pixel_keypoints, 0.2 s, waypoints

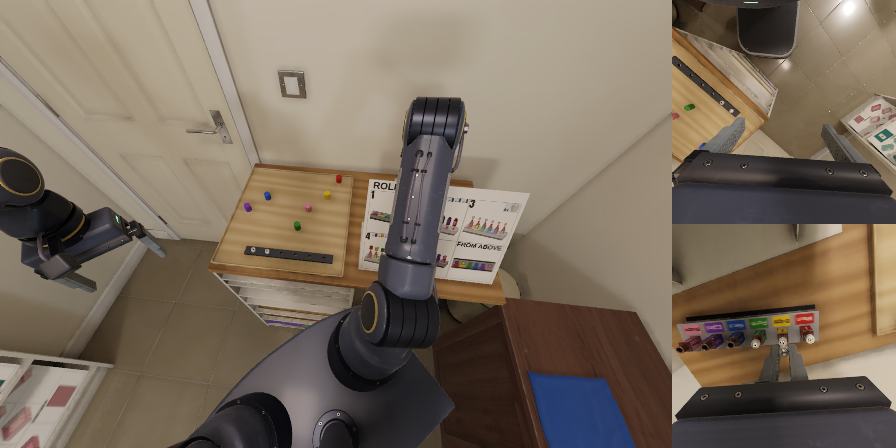R 273 -183 868, -1 58 82, -94 -27 19, 13. L -391 80 450, 0 57 82, -82 47 -33, 110. Base. Head -35 55. Camera 740, 0 -57 -82

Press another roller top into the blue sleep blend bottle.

R600384490592427493586425490 L232510500250592500327536500
